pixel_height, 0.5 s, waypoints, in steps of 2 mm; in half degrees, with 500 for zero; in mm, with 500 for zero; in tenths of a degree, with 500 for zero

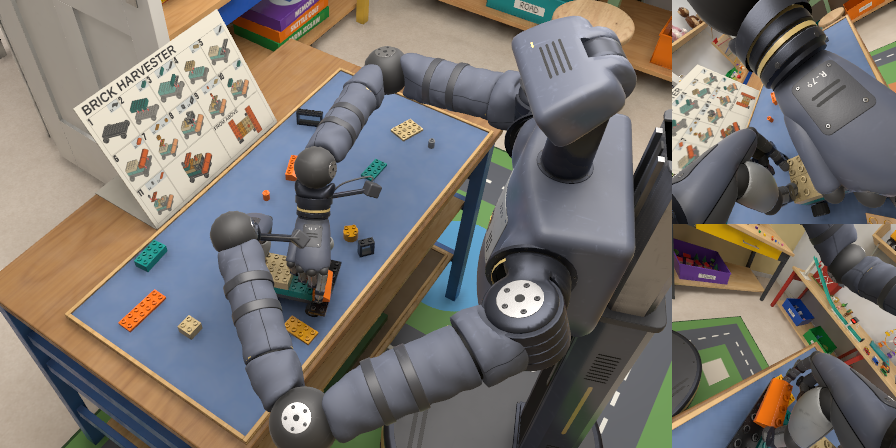R -31 1029 736, 0 100 1, -9 1 -100, 40, tips 15 8 124, 15 80 125, 6 45 62, -10 43 56, -22 41 51. L -138 1012 781, 0 100 0, -8 0 -100, 8, tips 15 -30 125, 16 -63 125, 7 -44 74, -10 -41 66, -21 -39 59. Base. Camera 1859, 0 76 65, 100 0 0

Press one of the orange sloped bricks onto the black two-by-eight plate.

R319282415500500500485t502523498i502478496m500500500r500500499l501499501 L264262417500500501500t500500500i500500500m500500500r500500500l500500500 B500500500
